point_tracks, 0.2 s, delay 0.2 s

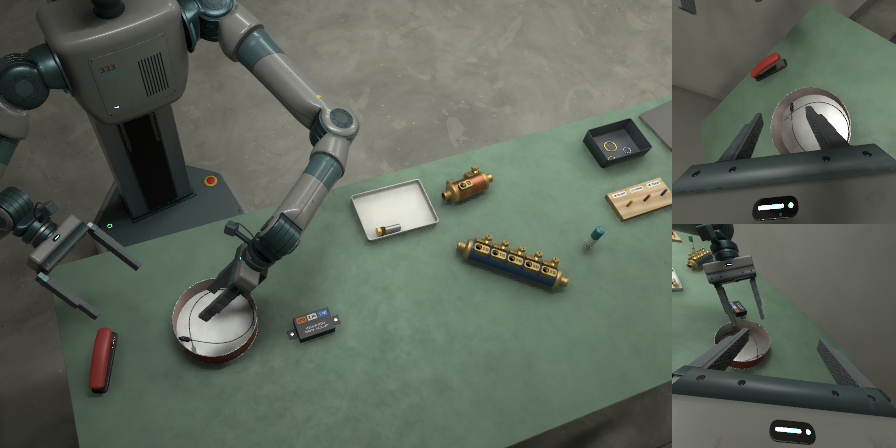R -462 134 1326, 75 63 20, -40 67 -63, 128. L -287 176 1444, -66 59 46, 3 -60 80, 80. Camera 1512, 7 -50 -86
0: (65.9, 251.1, 1.303)
1: (134.9, 262.1, 1.373)
2: (90.8, 313.9, 1.280)
10: (240.1, 271.0, 1.389)
11: (212.7, 285.5, 1.484)
12: (204.4, 315.9, 1.404)

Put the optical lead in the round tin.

0: (65.9, 251.1, 1.303)
1: (134.9, 262.2, 1.373)
2: (90.8, 314.0, 1.280)
10: (241.0, 269.6, 1.383)
11: (213.5, 284.0, 1.479)
12: (205.0, 314.5, 1.399)
